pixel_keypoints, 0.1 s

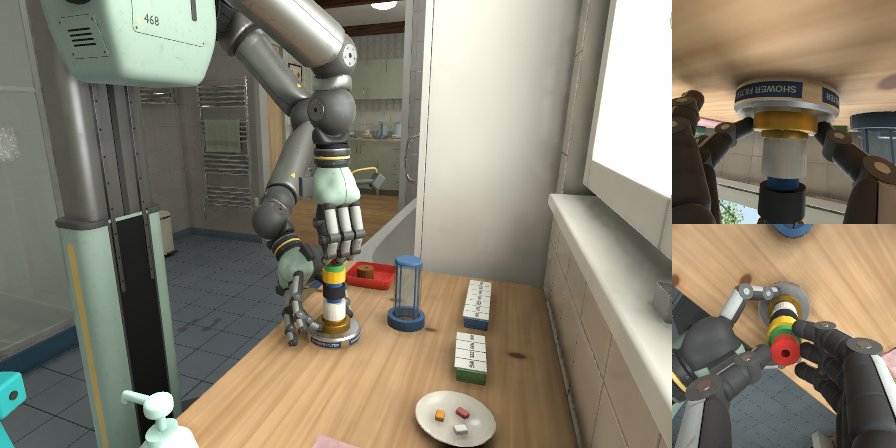R -5 46 699, 1 97 25, 47 22 -85, 23, tips 0 -20 145, 23 16 146, 0 21 147, -23 17 146. L -10 168 735, 53 75 -40, 74 -18 65, 52, tips 0 37 144, 23 -78 145, 0 -33 146, -23 -78 145. Base. Camera 385, 0 -97 -25

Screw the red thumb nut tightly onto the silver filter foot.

R495436500493535491500543510t500504499i500498499m500494498r500498499 L460561501504631495480647508t500468490i500500500m500545481r500500500 B500500500
